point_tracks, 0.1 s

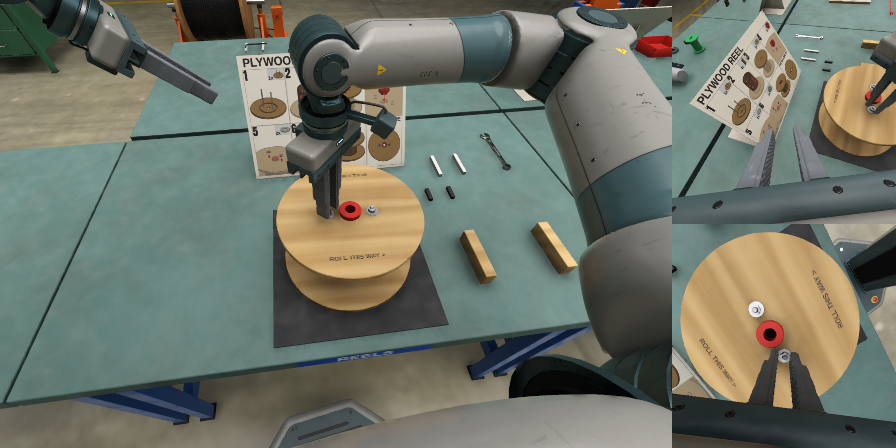R -15 -34 554, 0 62 79, -54 66 -52, 18. L -233 -239 536, 56 17 81, 54 67 -52, 29. Base. Camera 1449, 0 -61 -79
0: (325.3, 152.3, 0.459)
1: (332.5, 198.3, 0.564)
2: (320.9, 211.3, 0.544)
10: (128.4, 45.3, 0.439)
11: (208.2, 95.0, 0.524)
12: (199.6, 83.0, 0.549)
base: (0.000, 0.000, 0.000)

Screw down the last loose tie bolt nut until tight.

0: (325.2, 154.1, 0.461)
1: (330.8, 198.5, 0.567)
2: (322.6, 213.0, 0.545)
10: (128.5, 45.5, 0.440)
11: (208.3, 95.1, 0.524)
12: (199.6, 83.1, 0.549)
